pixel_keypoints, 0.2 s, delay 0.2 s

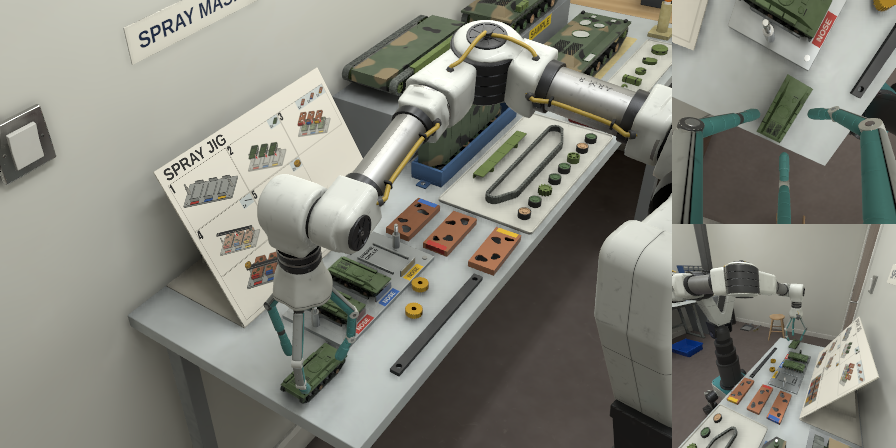R -37 210 1186, 6 79 61, 77 36 -53, 77, tips 0 -45 199, 39 22 199, -38 22 199. Base. Camera 1745, -5 -79 -61

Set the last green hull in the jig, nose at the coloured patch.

R468628504450691504500736503t500500500i501500500m500500500 B500500500
